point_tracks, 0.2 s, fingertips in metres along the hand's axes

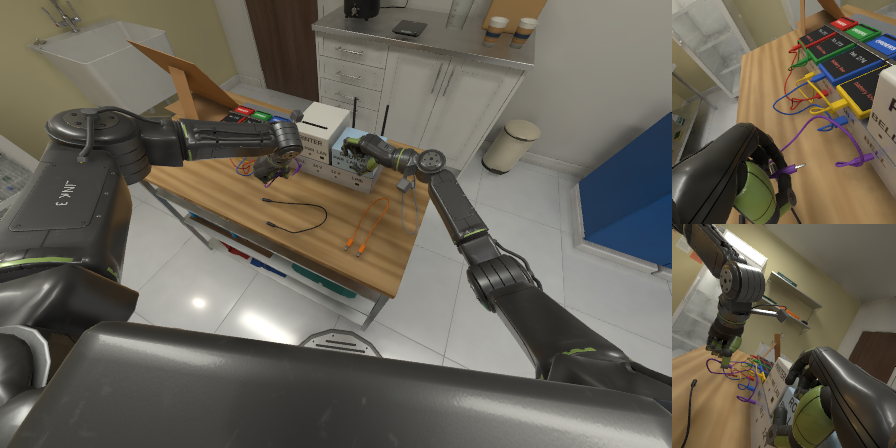R 35 -180 647, -67 15 73, -56 -75 -36, 18, tips 17 24 106, 17 70 108, 6 44 74, -10 40 66, -22 39 60. L -180 -148 708, 14 38 92, 95 21 -23, 0, tips 18 -36 105, 19 -53 108, 6 -45 63, -10 -43 56, -22 -42 51. Base. Head 7 57. Camera 601, 0 -54 -84
0: (381.1, 143.7, 0.560)
1: (350.5, 166.1, 0.654)
2: (343.5, 155.0, 0.640)
3 thumb: (0.017, 0.024, 0.106)
4 index: (0.017, 0.070, 0.108)
5 middle: (0.006, 0.044, 0.074)
6 ring: (-0.010, 0.040, 0.066)
7 little: (-0.022, 0.039, 0.060)
10: (261.5, 150.8, 0.598)
11: (281.0, 176.8, 0.705)
12: (275.3, 175.8, 0.710)
13 thumb: (0.018, -0.036, 0.105)
14 index: (0.019, -0.053, 0.108)
15 middle: (0.006, -0.045, 0.063)
16 ring: (-0.010, -0.043, 0.056)
17 little: (-0.022, -0.042, 0.051)
base: (0.000, 0.000, 0.000)
head: (0.122, 0.991)

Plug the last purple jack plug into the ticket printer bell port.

0: (381.0, 143.7, 0.560)
1: (350.5, 166.1, 0.654)
2: (343.5, 155.0, 0.640)
5 middle: (0.006, 0.044, 0.073)
7 little: (-0.021, 0.039, 0.059)
10: (264.9, 146.4, 0.606)
11: (283.7, 172.7, 0.714)
12: (278.1, 171.8, 0.719)
13 thumb: (0.022, -0.055, 0.095)
14 index: (0.024, -0.034, 0.093)
16 ring: (-0.010, -0.042, 0.056)
17 little: (-0.021, -0.041, 0.051)
